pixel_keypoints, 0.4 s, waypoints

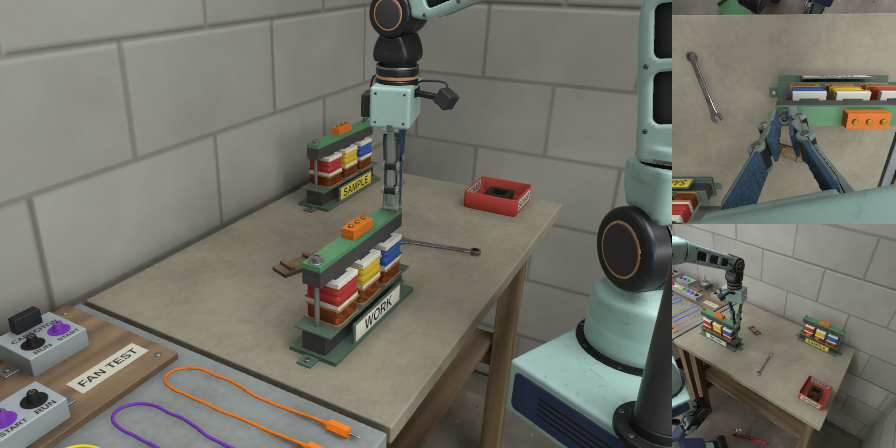R 91 -46 991, 0 91 41, -29 40 -87, 12. Base. Camera 530, 0 -91 -40

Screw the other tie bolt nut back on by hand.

R558347499557449504552463495 B500500500
